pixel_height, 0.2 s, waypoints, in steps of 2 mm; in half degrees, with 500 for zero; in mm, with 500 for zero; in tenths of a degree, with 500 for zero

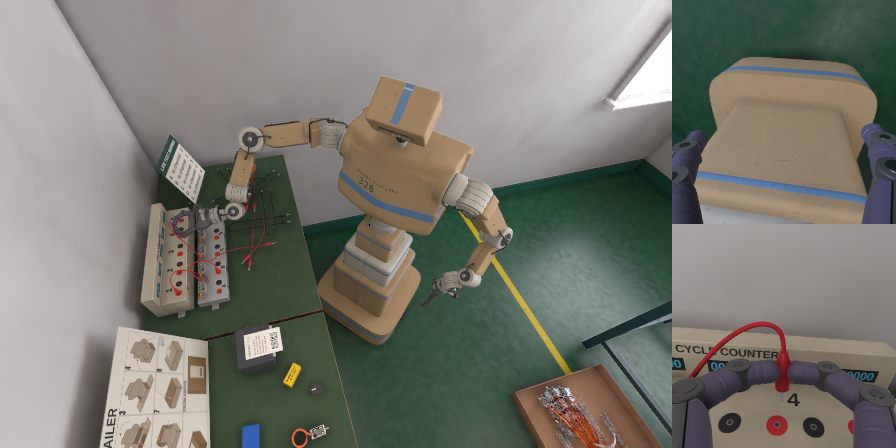R -589 940 696, -96 9 -25, -26 -4 97, 4, tips 0 -11 129, 0 9 130. L 484 1388 652, -12 96 24, -51 15 -85, 126, tips 0 75 146, 0 -74 147. Base. Camera 1890, 2 80 61, 100 -2 0

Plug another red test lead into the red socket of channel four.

R173229464494500503496t500514491i500478484 L428291251500500500500
